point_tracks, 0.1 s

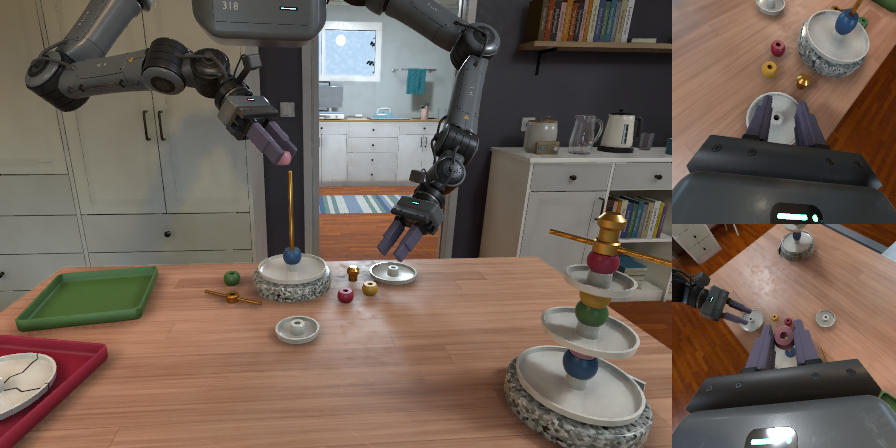R -95 -127 721, 66 74 -17, -51 26 -82, 29. L 114 54 828, -59 76 -27, -64 -24 73, 34. Base. Camera 1186, 1 -95 -30
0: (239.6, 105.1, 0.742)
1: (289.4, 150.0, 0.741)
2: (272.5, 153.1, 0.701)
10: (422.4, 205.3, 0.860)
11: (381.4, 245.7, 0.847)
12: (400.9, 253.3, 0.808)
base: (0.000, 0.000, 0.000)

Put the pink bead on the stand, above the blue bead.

0: (246.7, 103.7, 0.740)
1: (293.8, 149.2, 0.733)
2: (283.1, 151.2, 0.707)
10: (427.5, 206.6, 0.863)
11: (386.7, 246.9, 0.850)
12: (406.4, 254.5, 0.811)
